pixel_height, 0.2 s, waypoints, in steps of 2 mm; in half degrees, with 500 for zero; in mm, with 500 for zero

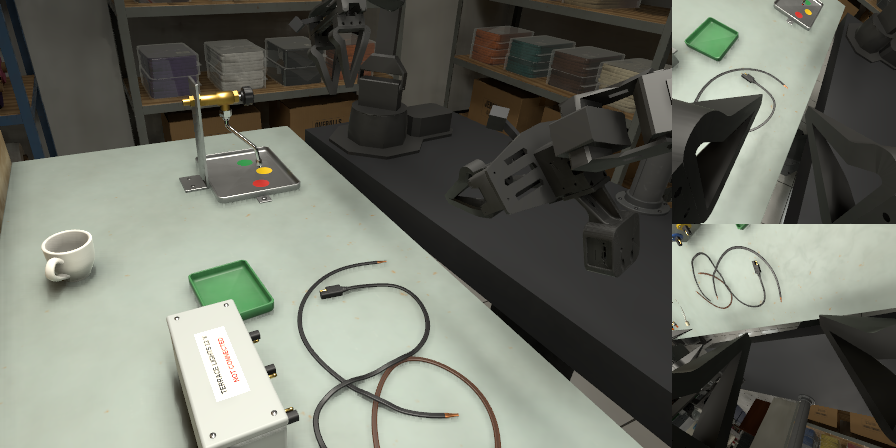R 15 196 720, 16 91 -38, -32 41 85, 66. L 148 239 472, -43 66 62, 76 -11 64, 42. Camera 1256, 2 52 86, 100 -3 0

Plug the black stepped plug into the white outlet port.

R337089526505511489500 L446193503506490504500
